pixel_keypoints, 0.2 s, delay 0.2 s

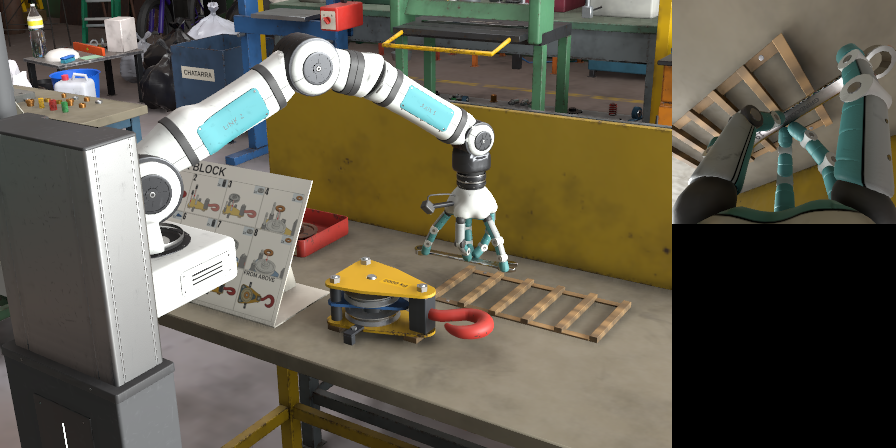R 281 61 1917, 4 94 35, 57 -31 76, 10, tips 0 -12 145, 89 -29 145, 7 12 145, -6 12 146, -90 -29 145. Base. Camera 833, -4 -93 -35

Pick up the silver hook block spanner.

R652497476648582478653577474t500514491i500500500m494490493r507487492l500500500 B500500500
